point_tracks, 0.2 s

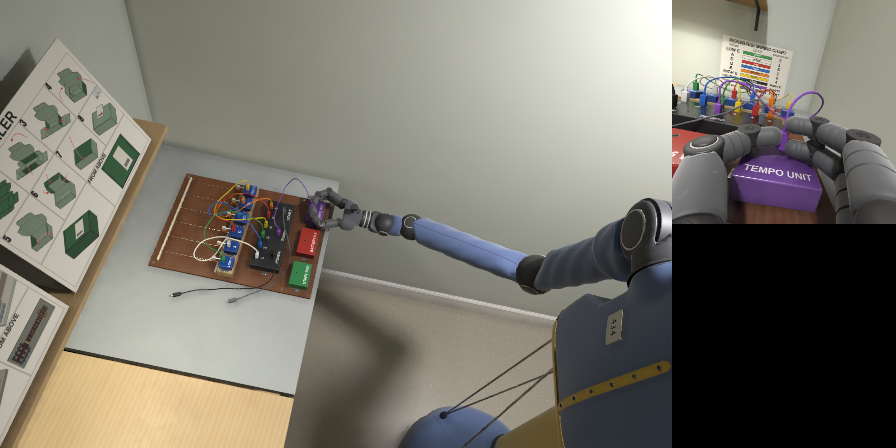R -86 -64 1825, -97 -25 -7, 20 -88 42, 3, tips 0 -14 159, 15 11 160, -15 12 160. Base. Camera 1557, 12 -54 -83
0: (343.8, 213.1, 1.833)
1: (309.1, 207.2, 1.820)
2: (310.6, 201.4, 1.830)
3: (0.000, -0.014, 0.159)
4: (0.015, 0.011, 0.160)
5: (-0.015, 0.012, 0.160)
base: (0.000, 0.000, 0.000)

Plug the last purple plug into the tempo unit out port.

0: (343.8, 214.2, 1.839)
1: (309.5, 207.7, 1.825)
2: (310.8, 202.6, 1.834)
3: (0.000, -0.003, 0.152)
4: (0.015, 0.001, 0.155)
5: (-0.015, 0.001, 0.155)
